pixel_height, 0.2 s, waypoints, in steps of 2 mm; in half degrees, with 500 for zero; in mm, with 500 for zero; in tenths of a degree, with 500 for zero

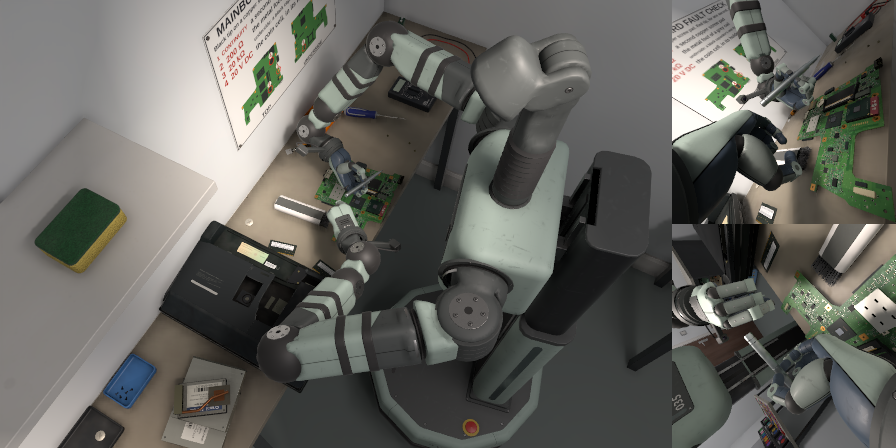R 34 1103 718, 73 -38 -57, 14 89 -43, 1, tips 15 29 90, 16 47 91, 5 37 55, -9 35 49. L -27 1152 648, -14 91 39, 32 42 -85, 6, tips 15 -26 90, 15 -53 91, 5 -36 63, -8 -34 56. Base. Camera 1971, -3 87 49, 100 4 0

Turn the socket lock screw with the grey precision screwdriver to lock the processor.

R372183437473490518499t500503499i501497499m500500501r500500500 L341220409500500500501t500500500i500500500m500499500r500500500 B500500500
